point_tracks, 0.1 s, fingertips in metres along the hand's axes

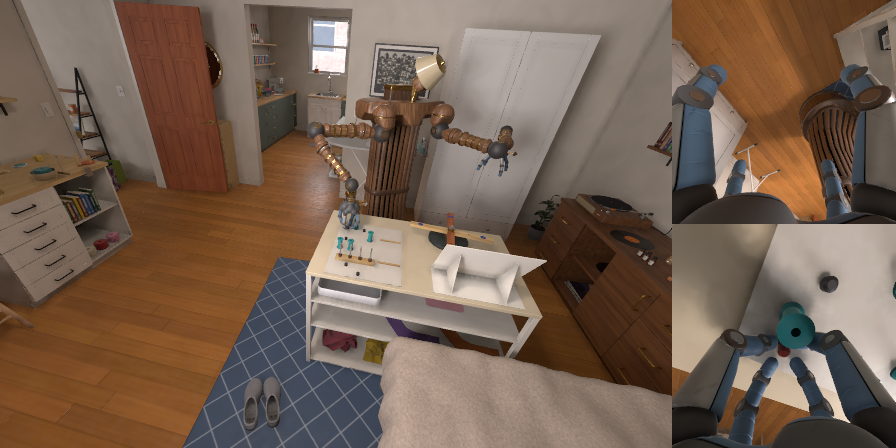R 78 8 1806, -5 85 53, -49 44 -75, 33, tips 0 -26 179, 26 0 179, 0 26 179, -26 0 178. L 1201 -424 2152, -6 85 53, 6 53 -84, 195, tips 0 110 179, 110 0 179, 0 -110 179, -110 0 179. Base. Camera 1790, 6 -85 -53
0: (348.6, 207.9, 1.742)
1: (349.0, 222.4, 1.826)
2: (345.2, 226.0, 1.786)
3 thumb: (0.000, -0.026, 0.179)
4 index: (0.026, 0.000, 0.179)
5 middle: (0.000, 0.026, 0.179)
6 ring: (-0.026, 0.000, 0.178)
10: (496.9, 152.5, 2.088)
11: (499.1, 173.2, 2.061)
12: (484.1, 162.9, 2.243)
13 thumb: (0.000, 0.110, 0.179)
14 index: (0.110, 0.000, 0.179)
15 middle: (0.000, -0.110, 0.179)
16 ring: (-0.110, 0.000, 0.179)
base: (0.000, 0.000, 0.000)

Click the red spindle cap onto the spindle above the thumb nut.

0: (348.5, 208.6, 1.745)
1: (348.9, 223.1, 1.828)
2: (345.1, 226.7, 1.789)
10: (496.9, 152.5, 2.089)
11: (499.1, 173.2, 2.061)
12: (484.1, 162.9, 2.243)
